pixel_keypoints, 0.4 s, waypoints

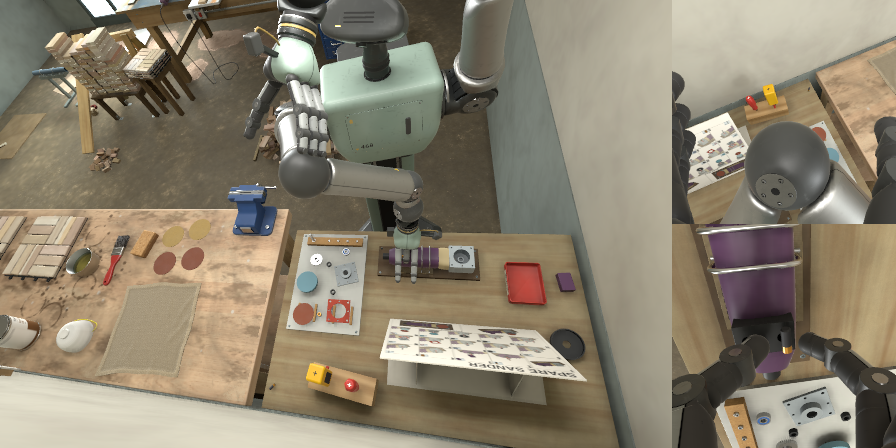R 223 91 1046, 15 57 81, -14 82 -56, 20, tips 0 -20 145, 23 98 133, 0 18 147, -23 98 133. L -94 -144 548, -21 95 23, -78 -31 54, 126, tips 0 76 145, 23 -74 147, 0 -74 147, -23 -74 147. Base. Camera 1087, -21 -48 -85

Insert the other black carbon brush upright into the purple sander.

R560516476561537481559557477t500500500i500505496m500501500r500504496 B500500500
